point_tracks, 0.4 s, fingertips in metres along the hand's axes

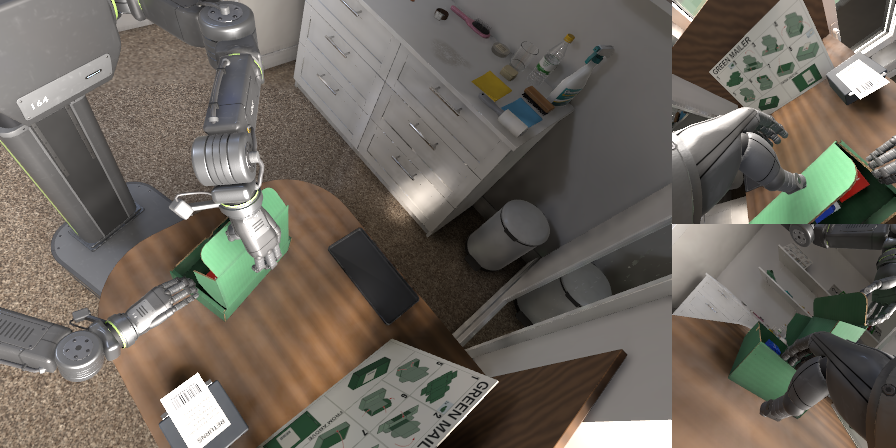R -338 152 803, 24 4 97, 67 -73 -13, 61, tips 13 2 104, 18 76 105, 3 76 105, -11 76 102, -23 77 91. L -158 48 656, -38 31 87, -68 -73 -3, 54, tips 12 -6 105, 18 -72 106, 3 -72 105, -10 -73 102, -23 -74 92. Base. Camera 888, 22 -47 -86
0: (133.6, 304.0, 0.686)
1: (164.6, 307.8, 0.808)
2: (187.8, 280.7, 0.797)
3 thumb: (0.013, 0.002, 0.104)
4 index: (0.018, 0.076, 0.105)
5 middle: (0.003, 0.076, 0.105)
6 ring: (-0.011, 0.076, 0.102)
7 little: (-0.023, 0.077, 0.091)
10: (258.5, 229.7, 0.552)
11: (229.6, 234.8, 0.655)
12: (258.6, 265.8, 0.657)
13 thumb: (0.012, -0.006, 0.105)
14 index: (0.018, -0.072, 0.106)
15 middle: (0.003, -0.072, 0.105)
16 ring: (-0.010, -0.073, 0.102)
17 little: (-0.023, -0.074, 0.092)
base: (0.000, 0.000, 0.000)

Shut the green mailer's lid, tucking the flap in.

0: (135.4, 304.4, 0.693)
1: (166.9, 306.5, 0.814)
2: (186.1, 284.8, 0.807)
4 index: (0.018, 0.067, 0.106)
5 middle: (0.002, 0.058, 0.102)
6 ring: (-0.011, 0.075, 0.102)
10: (258.8, 234.0, 0.562)
11: (229.1, 236.2, 0.664)
12: (257.2, 267.0, 0.668)
13 thumb: (0.013, -0.006, 0.105)
